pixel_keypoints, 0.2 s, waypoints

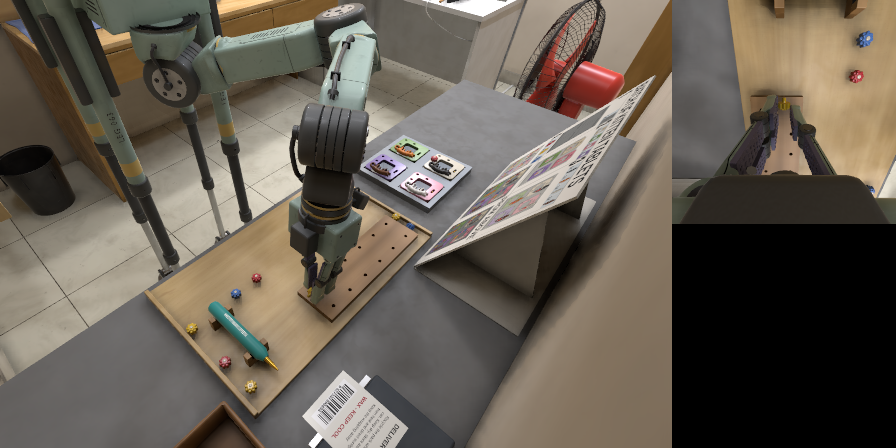R -29 90 562, -11 75 66, -75 -50 44, 15. Base. Camera 520, 3 -69 -72

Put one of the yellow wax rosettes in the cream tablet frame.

R479509473488595498474579493 B500500500
